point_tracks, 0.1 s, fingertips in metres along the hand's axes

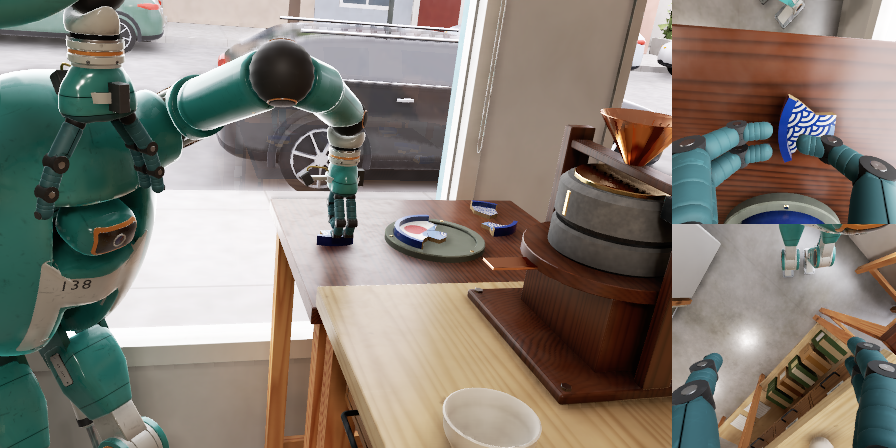R -274 -38 777, -8 93 36, 57 -25 78, 126, tips 0 -75 146, 12 74 147, -12 74 147. L 2 19 1312, -8 93 36, -24 -37 90, 21, tips 0 20 129, 12 -18 130, -12 -18 130. Base. Camera 513, 9 -93 -36
0: (96.9, 87.9, 0.734)
1: (44.7, 204.6, 0.720)
2: (150.3, 178.1, 0.834)
3 thumb: (0.000, -0.075, 0.146)
4 index: (0.012, 0.074, 0.147)
5 middle: (-0.012, 0.074, 0.147)
10: (341.4, 174.6, 1.269)
11: (333.7, 228.6, 1.331)
12: (338.6, 236.5, 1.294)
13 thumb: (0.000, 0.020, 0.129)
14 index: (0.012, -0.018, 0.130)
15 middle: (-0.012, -0.018, 0.130)
base: (0.000, 0.000, 0.000)

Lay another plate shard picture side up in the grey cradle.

10: (340.9, 180.0, 1.273)
11: (333.3, 233.5, 1.335)
12: (338.2, 241.6, 1.298)
14 index: (0.012, -0.019, 0.130)
15 middle: (-0.012, -0.019, 0.130)
